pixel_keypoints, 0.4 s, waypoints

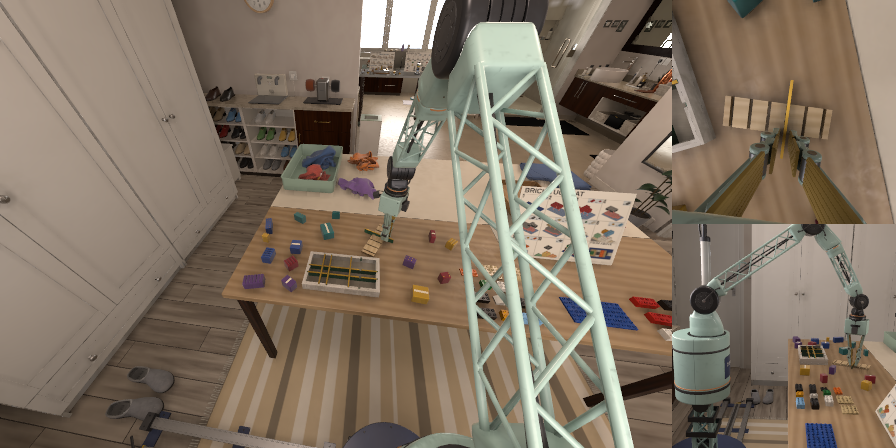R 231 49 1046, 0 74 67, 52 -58 63, 18. Base. Camera 783, 0 -74 -67

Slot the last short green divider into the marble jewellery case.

R553486502547519502550512502 B500500500
